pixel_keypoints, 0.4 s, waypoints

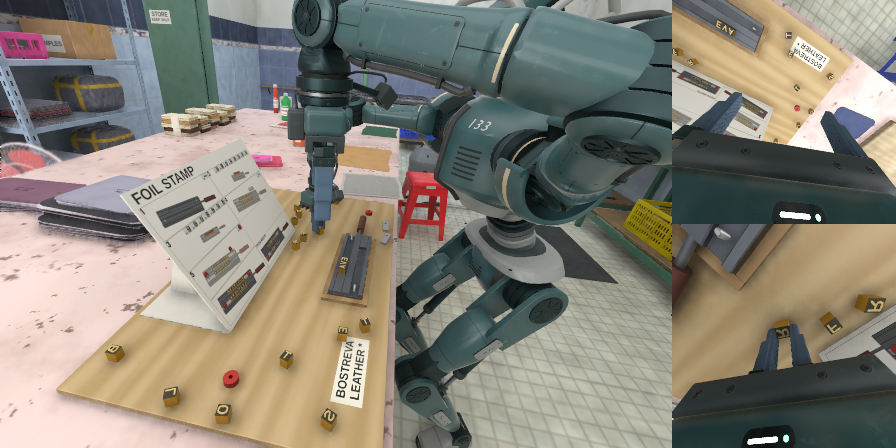R -52 7 905, -6 88 48, -65 33 -68, 17. L -23 -46 438, -6 87 48, 9 48 -87, 110. Base. Camera 480, 6 -87 -48

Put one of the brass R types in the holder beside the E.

R488427443490484443482488451 L487320500 B500500500
